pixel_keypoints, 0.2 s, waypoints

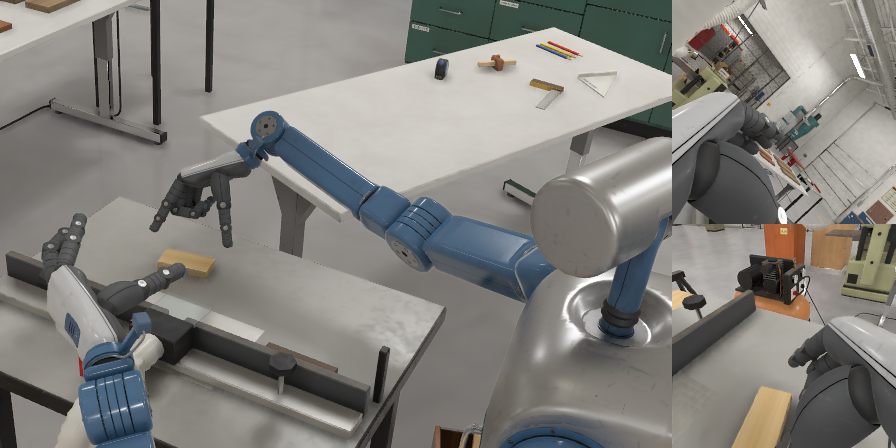R -310 17 2003, -21 98 -6, -97 -20 14, 99, tips 21 -16 175, 21 148 176, 9 62 108, -15 56 100, -30 55 90. L -307 37 1367, 31 -51 80, 91 41 -9, 136, tips 21 15 175, 30 -148 177, 6 -149 178, -18 -150 173, -40 -147 146. Camera 2075, 9 -85 -52

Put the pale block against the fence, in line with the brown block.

R367441500379531500330515499t500506501i500495501m500500498r501501494l501500495 L247608500338569500244504500
